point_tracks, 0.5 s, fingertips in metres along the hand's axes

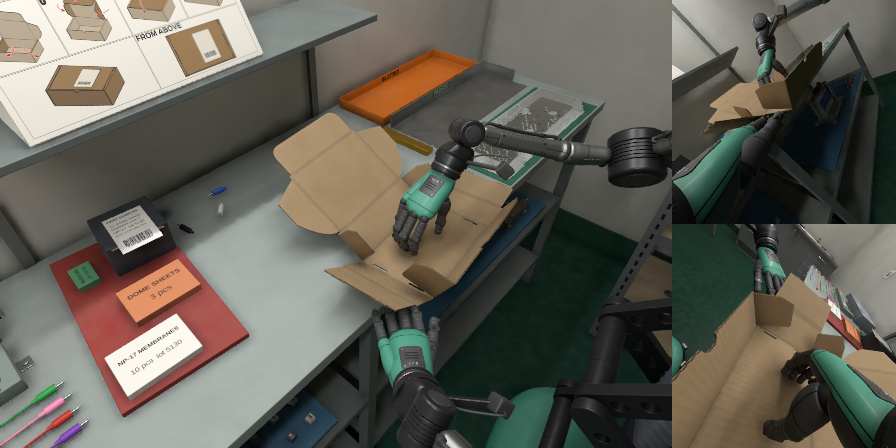R 180 29 932, 2 74 67, -74 47 -49, 68, tips 15 6 125, 21 88 125, 4 88 125, -12 89 121, -28 90 109. L 124 232 777, 2 45 89, 3 89 -45, 28, tips 55 -104 74, 27 -141 100, 5 -154 102, -18 -145 97, -40 -123 85. Base. Camera 1470, -3 -74 -67
0: (431.4, 190.7, 0.851)
1: (438.0, 227.2, 0.954)
2: (410.1, 248.3, 0.911)
3 thumb: (0.015, 0.006, 0.125)
4 index: (0.021, 0.088, 0.125)
5 middle: (0.004, 0.088, 0.125)
6 ring: (-0.012, 0.089, 0.121)
7 little: (-0.028, 0.090, 0.109)
10: (419.2, 346.4, 0.670)
11: (410.1, 376.6, 0.766)
12: (407.3, 346.9, 0.788)
13 thumb: (0.055, -0.104, 0.074)
14 index: (0.027, -0.141, 0.100)
15 middle: (0.005, -0.154, 0.102)
16 ring: (-0.018, -0.145, 0.097)
17 little: (-0.040, -0.123, 0.085)
base: (0.000, 0.000, 0.000)

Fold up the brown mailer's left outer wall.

0: (431.3, 195.4, 0.859)
1: (439.0, 230.7, 0.961)
2: (411.0, 252.7, 0.918)
3 thumb: (0.015, 0.005, 0.124)
4 index: (0.022, 0.088, 0.126)
5 middle: (0.005, 0.090, 0.127)
10: (413.2, 307.4, 0.665)
11: (407.0, 351.4, 0.751)
12: (410.2, 322.8, 0.778)
14 index: (0.027, -0.144, 0.096)
15 middle: (0.004, -0.154, 0.102)
